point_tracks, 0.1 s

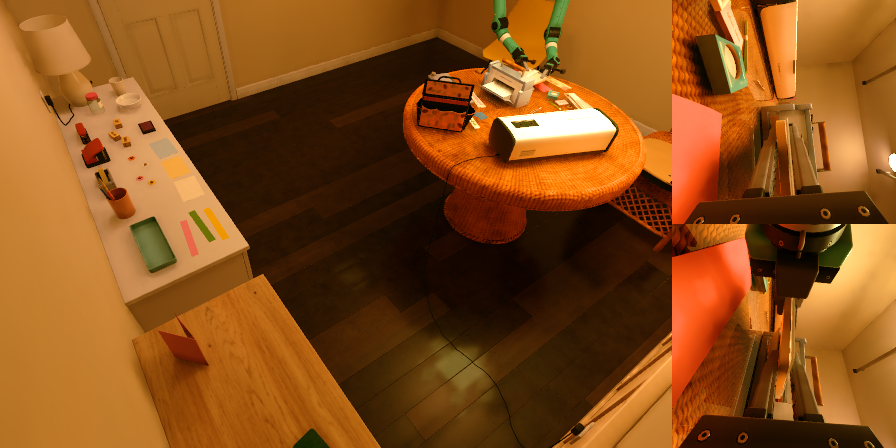R 1142 -911 2455, -9 73 -68, 0 -69 -73, 15. L 1199 -846 2394, -58 60 -56, 0 -68 -73, 15. Base. Camera 1980, 0 -69 -73
0: (521.2, 61.8, 2.537)
1: (524.6, 73.7, 2.468)
2: (526.5, 68.1, 2.442)
10: (546.2, 70.1, 2.460)
11: (541.3, 75.3, 2.381)
12: (539.2, 80.9, 2.406)
base: (0.000, 0.000, 0.000)

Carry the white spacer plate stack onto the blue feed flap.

0: (520.4, 62.0, 2.534)
1: (524.3, 72.7, 2.459)
2: (525.4, 69.5, 2.444)
10: (545.5, 70.3, 2.457)
11: (540.2, 76.7, 2.383)
12: (538.9, 79.9, 2.397)
